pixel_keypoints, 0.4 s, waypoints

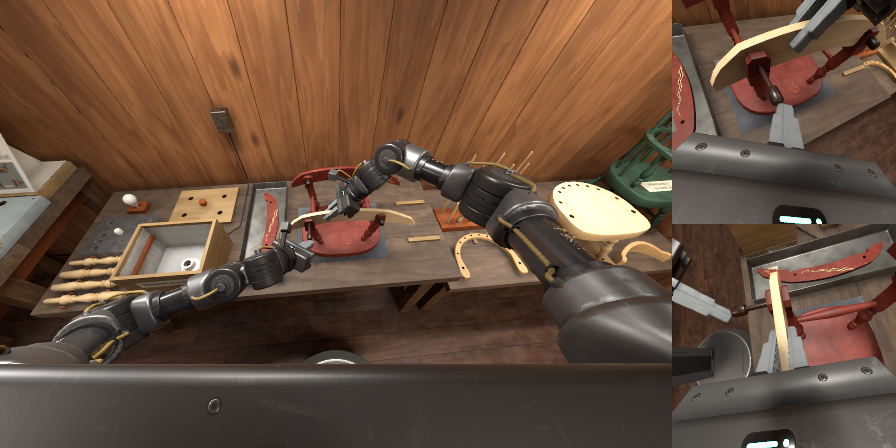R -27 -30 738, -64 50 58, -9 -80 59, 12. L -82 64 697, 39 -19 90, 87 40 -30, 0. Base. Camera 827, 0 -59 -81

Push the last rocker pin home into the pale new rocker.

R515454497491490503490483493 L450537518476523515470519515 B500500500
